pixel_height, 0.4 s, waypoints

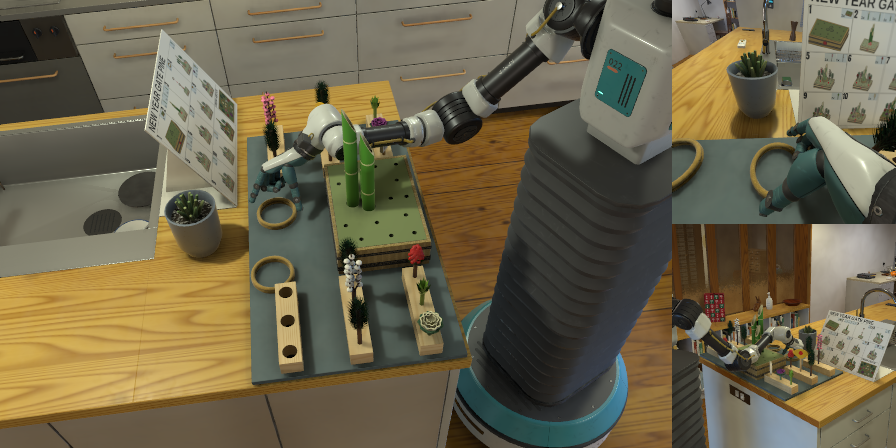R -199 1001 989, -14 86 -50, -96 0 27, 72, tips 15 -13 123, 15 106 124, 6 44 74, -10 41 66, -21 40 60. Base. Camera 1054, -4 74 67, 100 6 0

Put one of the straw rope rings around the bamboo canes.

R276208028500500500501t500500500i500499500m500500500r500500499l499500499 B500501500
